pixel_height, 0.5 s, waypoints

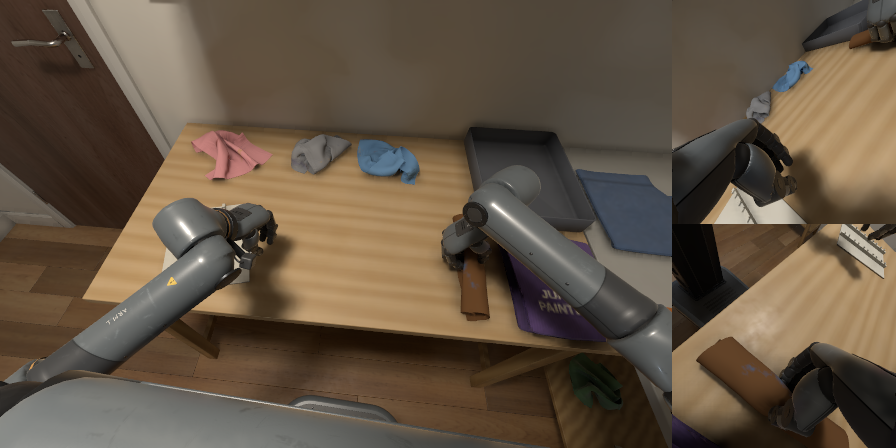R 300 615 329, 50 86 -5, -86 50 9, 24, tips 17 23 124, 25 64 125, 6 64 125, -14 62 121. L -155 559 339, 0 100 1, -40 1 -92, 14, tips 17 -31 124, 25 -62 124, 6 -62 124, -14 -62 121. Base. Head 8 55. Camera 650, 0 82 57, 100 0 0

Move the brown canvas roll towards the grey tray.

R472262028500500500485t501513497i499492498m500497499r500499500 L262243091500500500501t500500500i500500500m500500500r500500500 B500500500
